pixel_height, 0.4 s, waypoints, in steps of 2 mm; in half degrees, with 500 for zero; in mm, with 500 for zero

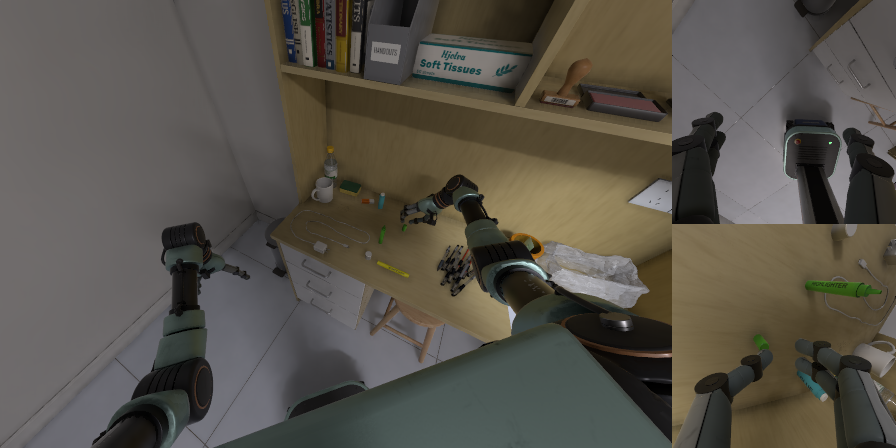R 286 665 591, -46 86 22, -88 -48 6, 24, tips 0 -21 146, 12 20 147, -12 20 147. L -366 669 325, 0 100 0, 96 0 28, 126, tips 0 75 145, 12 -74 147, -12 -74 147. Camera 1512, 0 76 65, 100 0 0

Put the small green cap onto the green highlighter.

R407219413516465449500i500500500m500500500 L221281421500500500500
